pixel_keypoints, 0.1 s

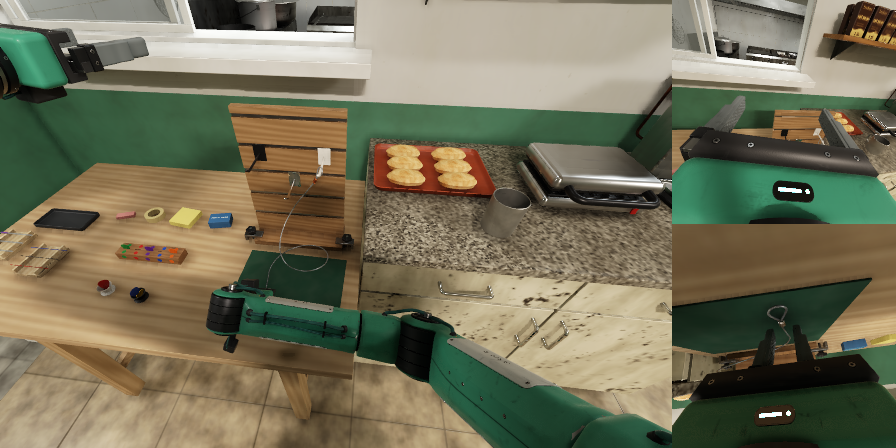R -197 181 748, 4 8 100, -100 -5 5, 26. L -313 -240 373, 30 -61 74, 95 23 -19, 110. Camera 677, 0 -72 -69

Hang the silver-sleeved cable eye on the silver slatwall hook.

R411615514435603512418601512 L157252500304237500227221500
